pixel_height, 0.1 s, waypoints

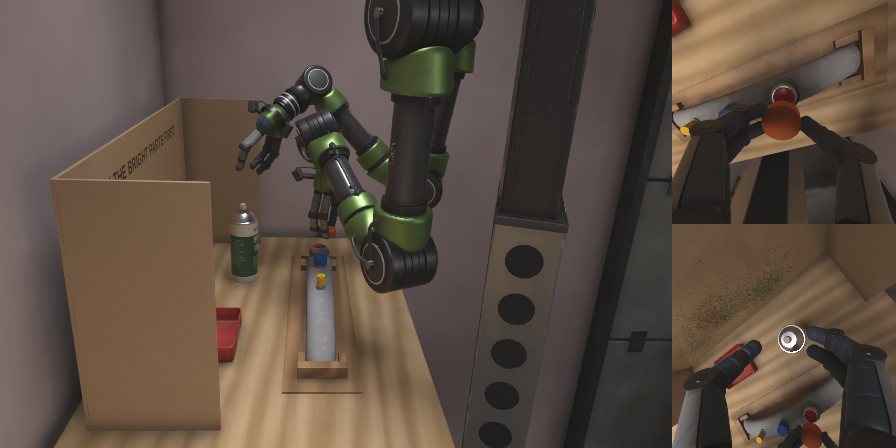R -187 329 1250, -49 87 -1, 43 25 86, 49, tips 0 -34 145, 12 33 146, -12 33 147. L -5 446 1167, -2 100 -5, 39 6 92, 33, tips 0 24 144, 12 -26 146, -12 -26 147. Base. Camera 609, 1 35 94, 100 -4 0

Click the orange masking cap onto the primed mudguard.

R249164280500500500501t500500500i500500500m500500500 L323229158500500500485t500480493i500519494m500520494 B501500500
